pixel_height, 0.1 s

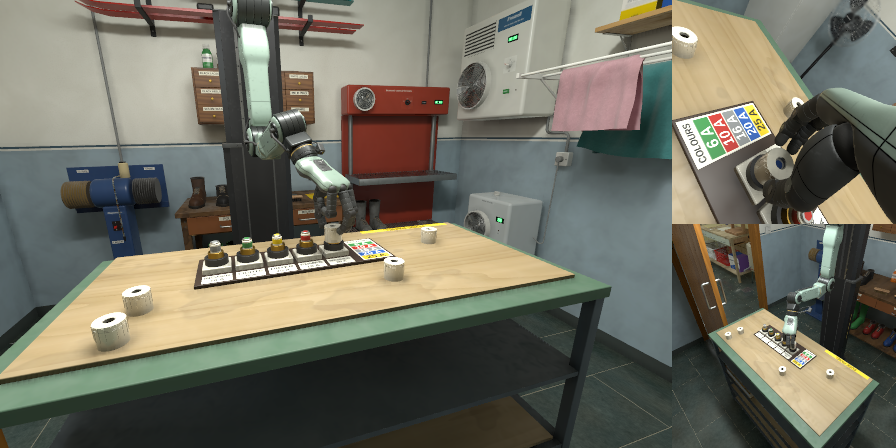R -10 208 738, 0 100 0, 75 0 -66, 47, tips 19 23 149, 31 89 150, 8 89 150, -13 49 80. Base. Camera 300, 0 27 96, 100 2 0

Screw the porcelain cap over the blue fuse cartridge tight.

R332223092500469500501t500500500i500499500m500501500r500500500 B500500500
